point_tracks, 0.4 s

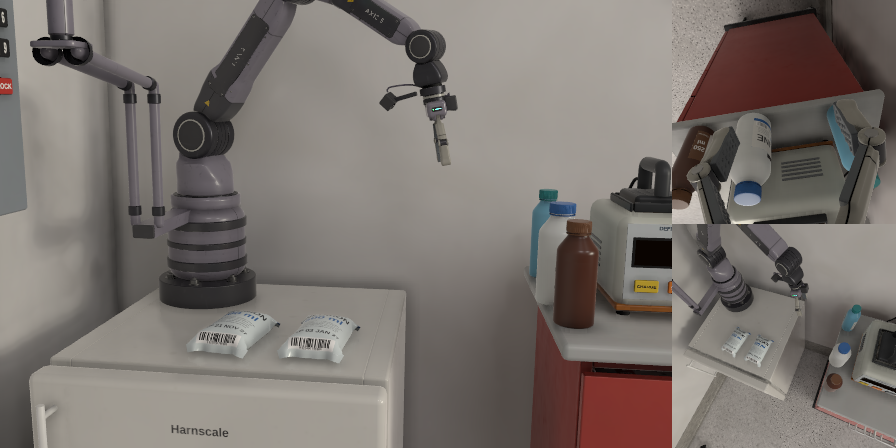R 194 -119 1267, 18 97 16, 5 -17 98, 68. Camera 406, 0 -99 -17
0: (431.9, 90.6, 1.248)
1: (445.0, 159.2, 1.223)
2: (440.2, 155.3, 1.310)

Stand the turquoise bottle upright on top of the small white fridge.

0: (474.3, 97.3, 1.290)
1: (492.1, 162.3, 1.262)
2: (487.4, 158.8, 1.348)
